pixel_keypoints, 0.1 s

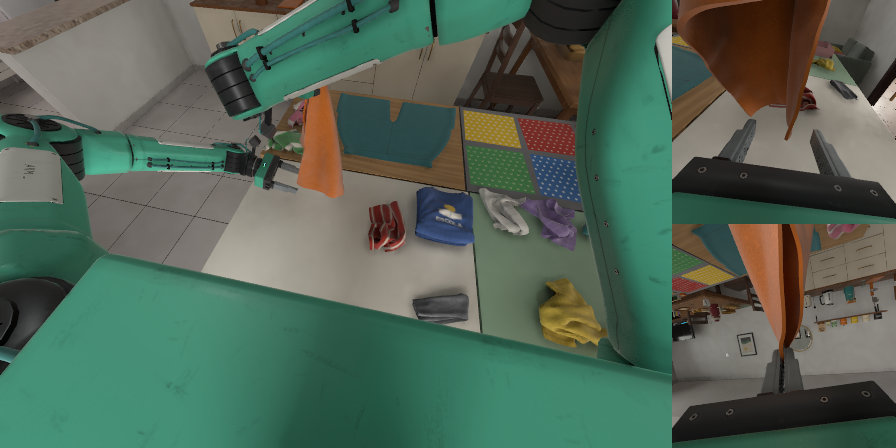R -43 -320 459, 44 -60 67, -89 -39 24, 3. L -128 -141 732, 94 29 19, -15 84 -53, 71. Base. Head 12 58. Camera 1501, 0 -53 -85

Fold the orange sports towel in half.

R443280500482267502474264499 L426417501459451501465420501 B500500500
